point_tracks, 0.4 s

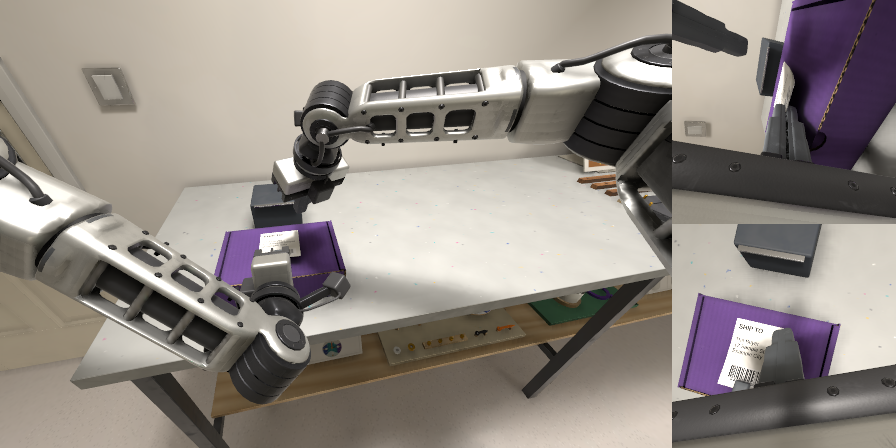R -68 -35 487, -29 47 83, 82 -34 47, 0. L -100 59 445, -17 -35 92, 5 93 36, 0. Base. Head -11 36. Camera 389, 0 -81 -58
0: (313.0, 162.7, 0.387)
1: (294.7, 206.3, 0.482)
2: (304.0, 203.1, 0.492)
10: (274.6, 300.1, 0.334)
11: (278.5, 262.1, 0.449)
12: (277.0, 251.9, 0.441)
base: (0.000, 0.000, 0.000)
head: (-0.201, 0.620)

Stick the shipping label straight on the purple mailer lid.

0: (286.2, 188.1, 0.405)
1: (273.5, 225.1, 0.501)
2: (282.8, 221.7, 0.510)
10: (274.7, 301.4, 0.335)
11: (278.6, 264.0, 0.450)
12: (277.1, 253.3, 0.442)
head: (-0.199, 0.620)
